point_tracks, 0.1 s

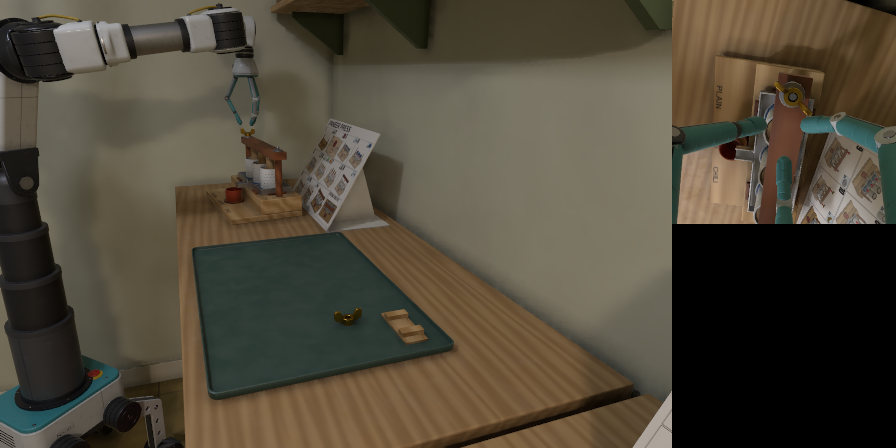R -299 -348 1550, -1 95 32, 100 -1 7, 38, tips 0 -25 199, 21 12 199, -22 13 200. Base. Camera 426, 1 -95 -32
0: (245.2, 83.6, 1.512)
1: (238.5, 120.5, 1.548)
2: (255.7, 120.5, 1.552)
3: (0.000, -0.025, 0.199)
4: (0.021, 0.012, 0.199)
5: (-0.022, 0.013, 0.200)
base: (0.000, 0.000, 0.000)

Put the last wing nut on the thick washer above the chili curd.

0: (248.2, 78.7, 1.450)
1: (242.9, 117.3, 1.487)
2: (257.0, 117.3, 1.490)
3: (0.000, -0.024, 0.199)
4: (0.020, 0.011, 0.199)
5: (-0.021, 0.012, 0.200)
base: (0.000, 0.000, 0.001)
